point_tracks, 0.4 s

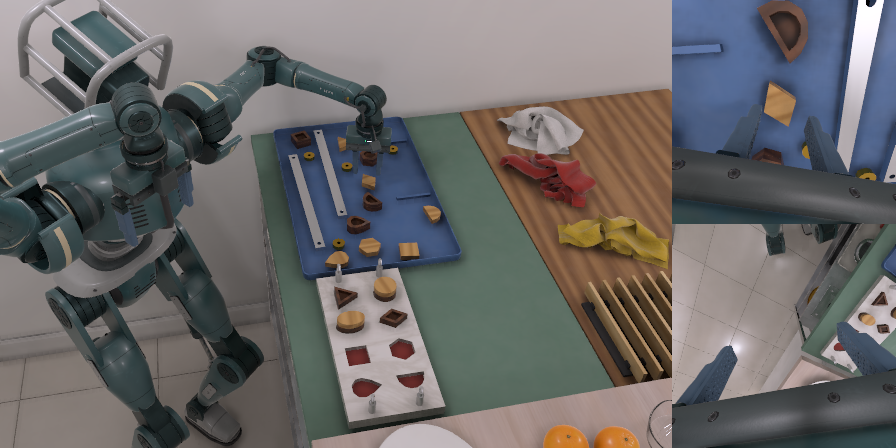R -286 -11 1181, 0 73 68, 61 -54 58, 110. L 81 -143 1890, -1 74 68, -100 -7 6, 48. Base. Camera 1239, 0 -73 -68
0: (146.1, 157.9, 1.100)
1: (127.7, 238.5, 1.144)
2: (187.9, 195.9, 1.219)
10: (368.1, 130.0, 1.809)
11: (353.2, 167.1, 1.893)
12: (379.2, 168.9, 1.888)
base: (0.000, 0.000, 0.000)

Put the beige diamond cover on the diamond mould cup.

0: (146.0, 157.8, 1.100)
1: (127.7, 238.4, 1.143)
2: (187.9, 195.8, 1.219)
10: (367.9, 132.3, 1.816)
11: (353.1, 169.3, 1.899)
12: (379.1, 171.0, 1.895)
